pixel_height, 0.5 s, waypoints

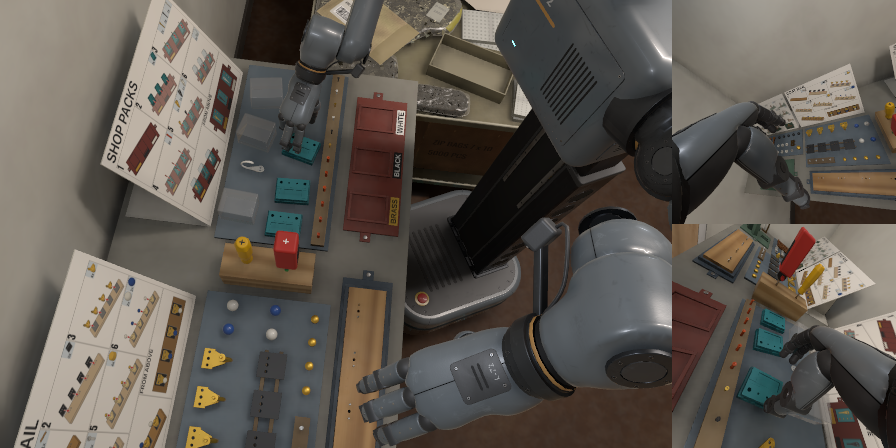R -18 1011 606, -1 100 0, -46 -1 -89, 66, tips 17 5 124, 27 88 125, 6 88 124, -13 41 66. L 120 540 43, 0 100 0, 94 0 34, 96, tips 17 13 122, 29 -106 123, 6 -107 125, -18 -107 121. Base. Camera 1097, 5 93 36, 100 -6 0

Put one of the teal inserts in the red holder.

R301136063500489500502t500499499i500501500m500500500r500500500 L423376558 B500500500
